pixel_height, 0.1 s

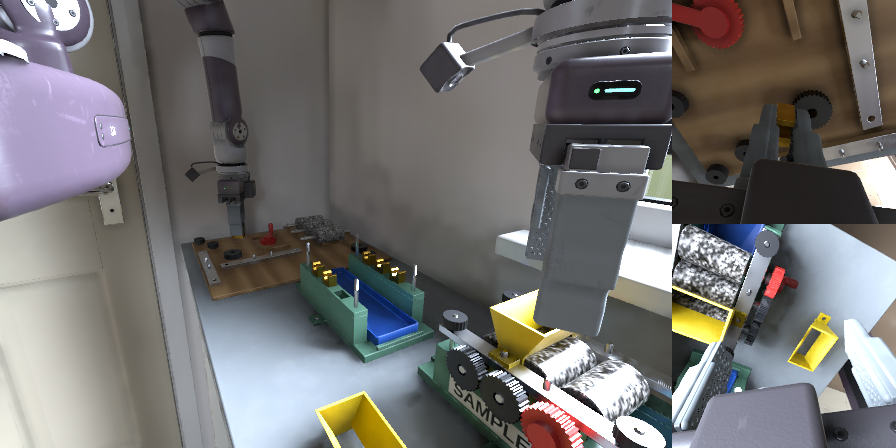R 146 93 204, 0 100 0, -44 0 -90, 94. L -233 237 757, -1 100 1, 2 1 -100, 13. Base. Camera 304, 0 28 96, 100 0 0

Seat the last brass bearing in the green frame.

R555269211500500500500 L245228079499517500487 B500500500
